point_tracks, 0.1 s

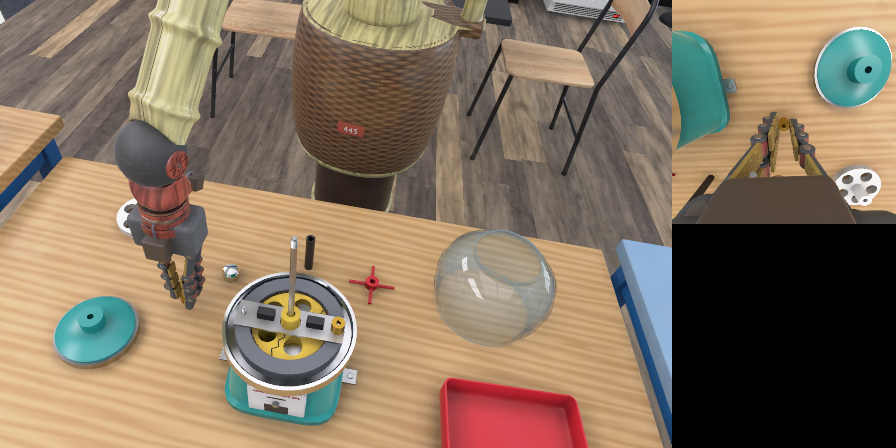R -244 105 763, -9 68 72, -98 -21 7, 16. Base. Camera 1422, 9 -68 -73
0: (171.5, 239.3, 0.676)
1: (193.8, 291.1, 0.762)
2: (172.2, 286.2, 0.764)
base: (0.000, 0.000, 0.000)

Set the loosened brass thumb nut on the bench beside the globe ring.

0: (173.7, 247.3, 0.689)
1: (192.8, 296.8, 0.774)
2: (176.8, 293.2, 0.776)
